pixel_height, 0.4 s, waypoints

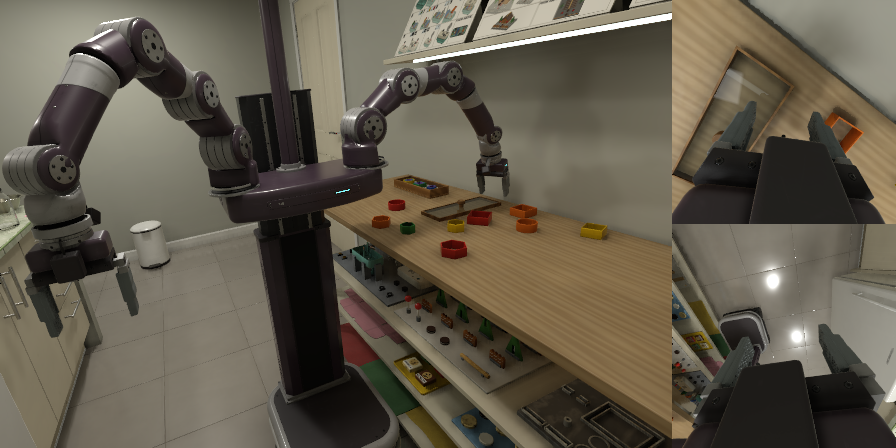R -396 288 500, 0 100 0, -92 0 -39, 94. L 540 410 1356, 19 96 21, 74 0 -67, 76. Base. Camera 478, -3 33 94, 100 10 0

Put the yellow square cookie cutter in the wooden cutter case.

R094314190500500500500 L534198067497507503500 B500500500
